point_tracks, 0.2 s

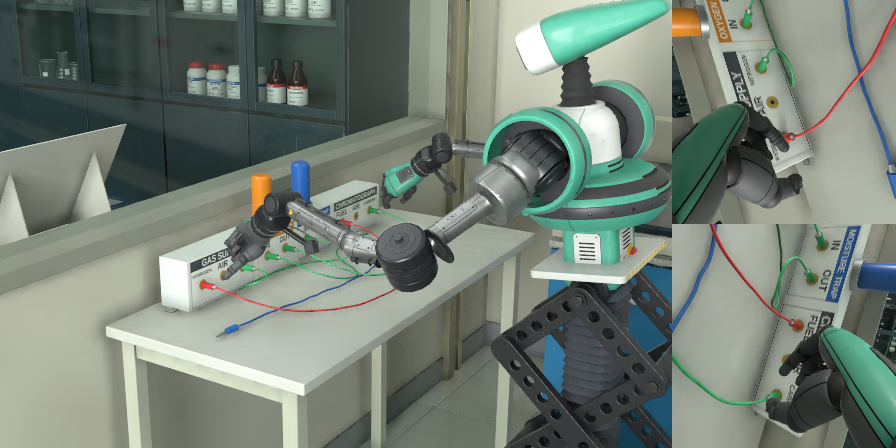R 158 -56 2577, -8 46 88, -92 30 -24, 16, tips 15 25 124, 15 69 126, 6 43 73, -10 40 66, -21 39 59. L -225 103 2058, -69 72 7, -2 7 -100, 16, tips 15 -25 124, 15 -69 125, 6 -44 74, -10 -40 66, -22 -39 60. Base. Camera 1574, 0 -96 -29
0: (401.2, 179.2, 2.471)
1: (400.9, 199.8, 2.582)
2: (388.5, 203.9, 2.573)
3: (0.015, 0.025, 0.124)
4: (0.015, 0.069, 0.126)
5: (0.006, 0.043, 0.073)
6: (-0.010, 0.040, 0.066)
7: (-0.021, 0.039, 0.059)
10: (267.4, 231.1, 2.050)
11: (227.2, 273.0, 2.040)
12: (229.5, 270.9, 2.076)
13: (0.015, -0.025, 0.124)
14: (0.015, -0.069, 0.125)
15: (0.006, -0.044, 0.074)
16: (-0.010, -0.040, 0.066)
17: (-0.022, -0.039, 0.060)
base: (0.000, 0.000, 0.000)

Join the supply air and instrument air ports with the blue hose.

0: (410.5, 176.8, 2.494)
1: (416.5, 198.3, 2.601)
2: (403.4, 200.7, 2.600)
3: (0.015, 0.024, 0.124)
4: (0.015, 0.068, 0.125)
5: (0.006, 0.043, 0.074)
6: (-0.010, 0.041, 0.066)
10: (266.7, 231.7, 2.048)
11: (230.2, 276.7, 2.026)
12: (228.4, 273.6, 2.061)
